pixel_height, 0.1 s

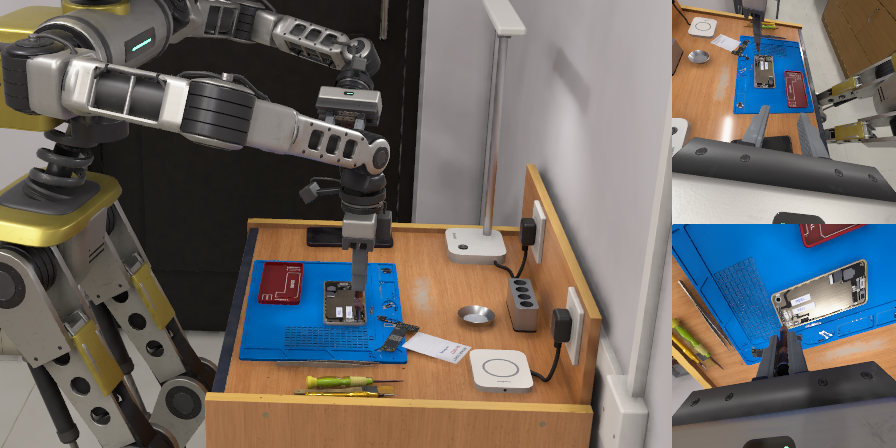R 56 744 1567, 0 100 0, 11 0 99, 11. L 22 641 1889, -19 60 -78, -97 0 24, 40. Base. Camera 825, 1 38 92, 100 -3 0

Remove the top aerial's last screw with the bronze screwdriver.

R358280079500487500489 L338148184500500500500
